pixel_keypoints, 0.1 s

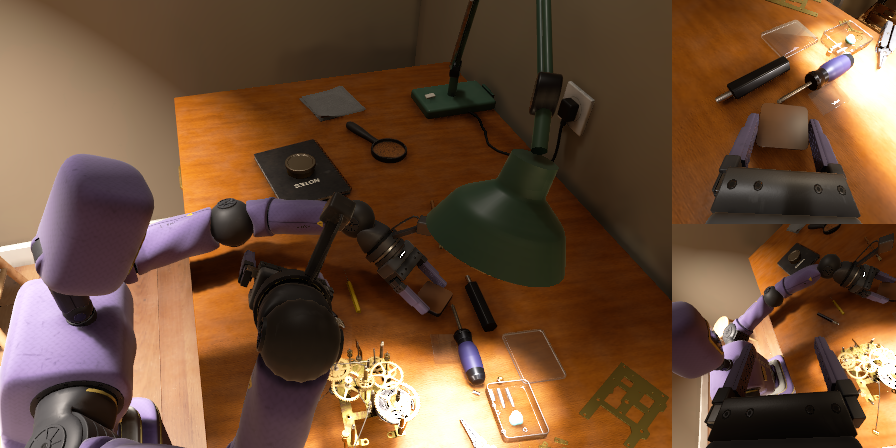R -58 52 597, -17 -22 96, 92 30 23, 68. L 159 118 916, 70 71 0, -56 56 -61, 56. Camera 1494, 0 -74 -68

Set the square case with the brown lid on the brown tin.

R457630500408552500483586500 L539510495579606496598567493
